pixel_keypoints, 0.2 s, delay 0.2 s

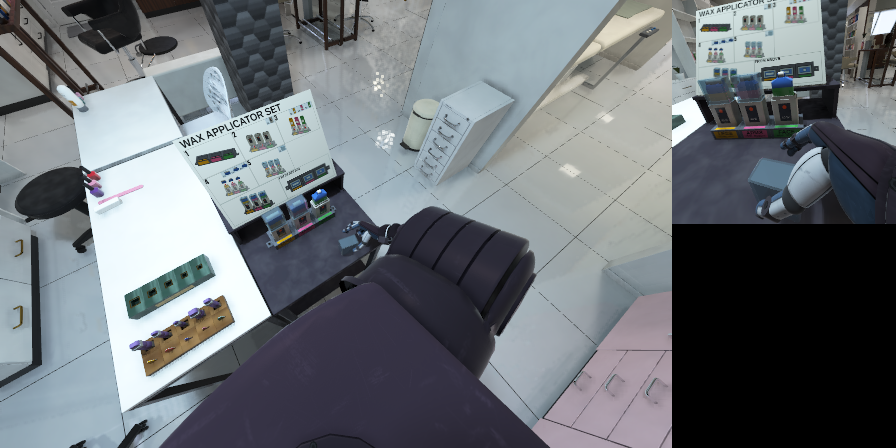R 53 55 780, -68 57 46, -37 -81 45, 65, tips 13 1 105, 19 80 107, 5 77 105, -8 34 55, -18 33 50. Base. Head -44 61. Camera 783, 0 -49 -87

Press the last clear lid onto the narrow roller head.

R539497520518539523509512516t500505500i501505498m500492500r500500499l500500500 B500500500
